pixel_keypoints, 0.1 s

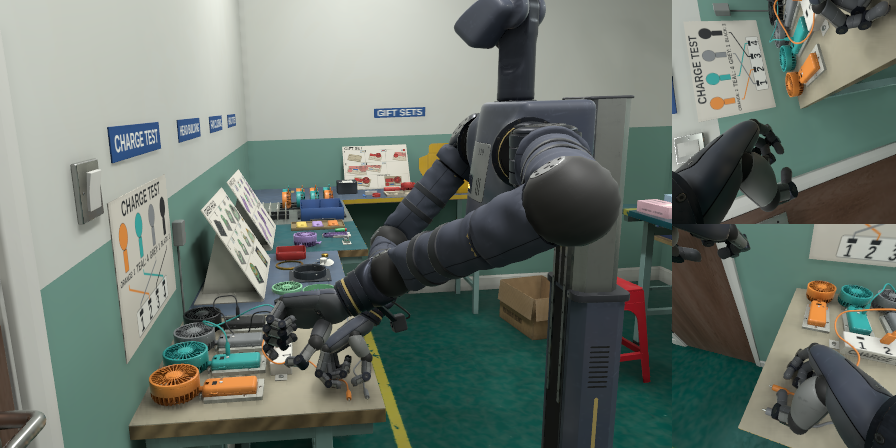R 21 303 997, 14 93 -34, -99 15 0, 7, tips 18 31 107, 18 63 108, 7 44 74, -10 40 66, -21 39 60. L -89 208 813, -55 70 -46, 72 12 -68, 11, tips 18 -28 106, 18 -65 108, 7 -44 74, -10 -40 66, -21 -39 60. Base. Camera 521, -3 -98 -21

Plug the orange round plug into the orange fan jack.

R501657499517753499505756499t500500500i500500500m500500500r500500499l501500500 L484614500445710502434702499t500500500i500500500m500500500l500500499 B500500500
